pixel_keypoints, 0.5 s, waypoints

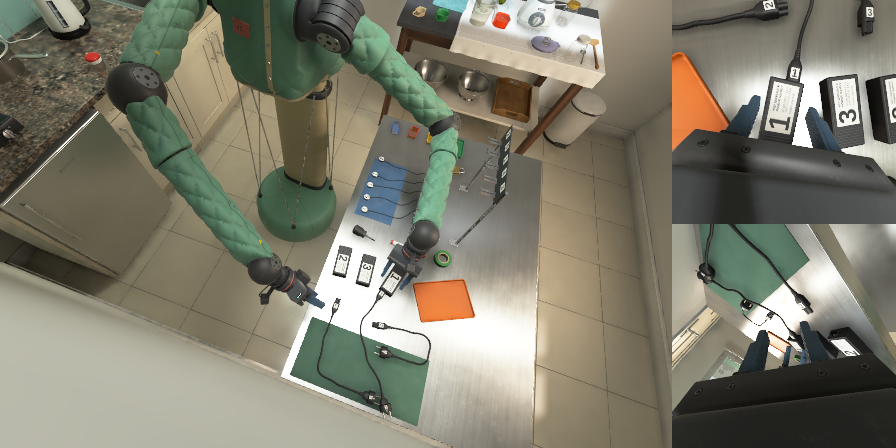R -58 226 919, 61 54 58, -45 -37 81, 44. L 195 189 1044, -34 75 56, -81 -54 23, 64. Camera 1041, 6 -46 -88

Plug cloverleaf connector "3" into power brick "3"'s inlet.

R452586499 L547550451525582450540596457
